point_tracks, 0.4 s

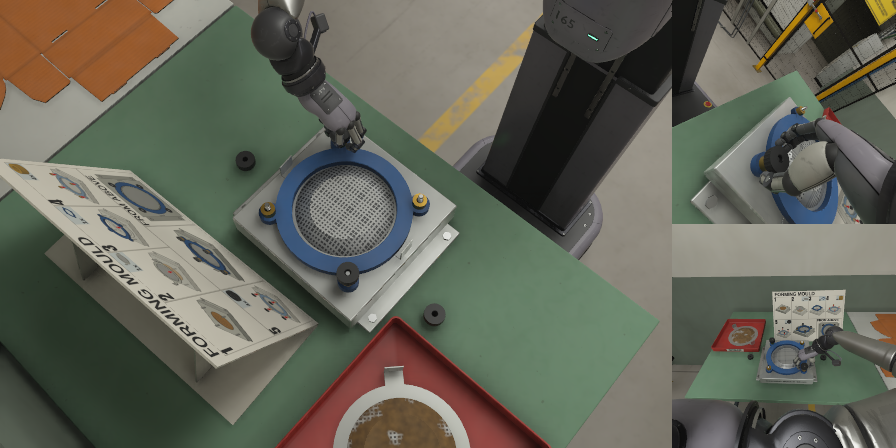R 7 -142 1039, 3 39 92, 76 58 -28, 36, tips 13 15 105, 20 63 105, 6 63 105, -8 34 55. Base. Camera 991, -3 -39 -92
0: (337.3, 88.2, 0.928)
1: (325.9, 122.9, 1.046)
2: (353.0, 142.3, 1.031)
3: (0.013, 0.015, 0.105)
4: (0.020, 0.063, 0.105)
5: (0.006, 0.063, 0.105)
6: (-0.008, 0.034, 0.055)
base: (0.000, 0.000, 0.000)

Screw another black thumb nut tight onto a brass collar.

0: (337.2, 89.3, 0.928)
1: (330.0, 133.5, 1.039)
2: (348.2, 133.0, 1.038)
3: (0.017, 0.056, 0.087)
4: (0.018, 0.040, 0.098)
5: (0.004, 0.042, 0.097)
6: (-0.008, 0.034, 0.053)
